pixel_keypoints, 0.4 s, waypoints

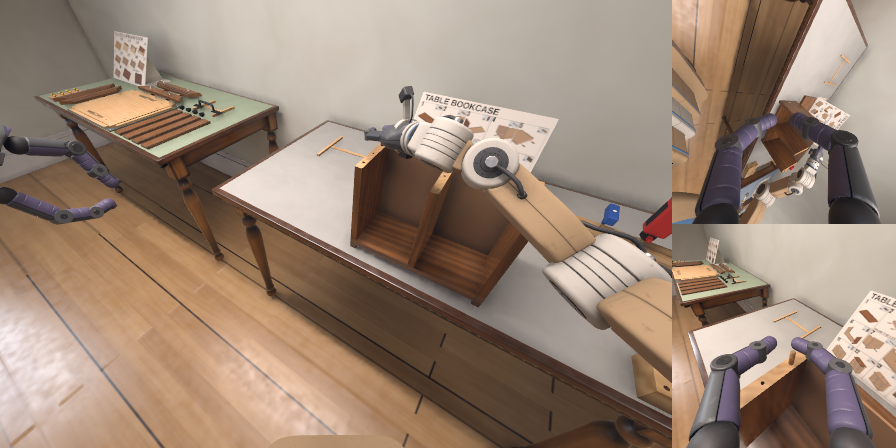R 105 -220 619, -27 -41 87, 96 -22 19, 16, tips 0 -16 146, 0 16 147. L -328 -46 376, 42 17 89, 0 -98 19, 16, tips 0 16 146, 0 -16 146. Base. Head 0 44. Camera 588, 0 -72 -70

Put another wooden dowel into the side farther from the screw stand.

R566382516535360498547357497t500500500i500500500 L136402501272431502268471500t500499500i500500500 B500500500
